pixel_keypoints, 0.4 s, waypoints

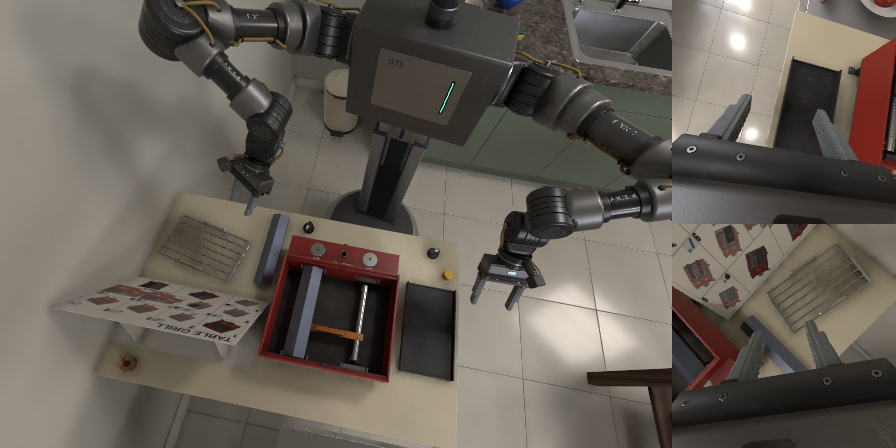R -253 -54 889, -43 71 56, -71 -65 28, 51. L 385 191 819, -13 86 48, -99 -17 3, 77. Base. Camera 1027, 5 -44 -90

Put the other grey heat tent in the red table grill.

R434432619446494607415481594 L672555500 B500500500
